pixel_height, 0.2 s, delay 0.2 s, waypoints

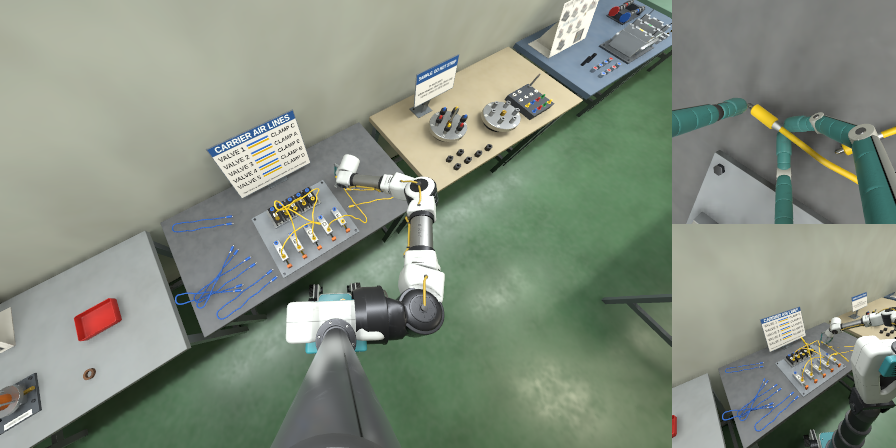R 17 1122 690, -14 94 30, 44 33 -84, 28, tips 0 -48 199, 6 3 199, -6 3 200. Base. Head -2 69. Camera 1140, 0 93 36, 100 0 0

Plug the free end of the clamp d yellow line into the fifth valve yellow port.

R338181019534500520498t500501500i499501501m500500500 B500500500
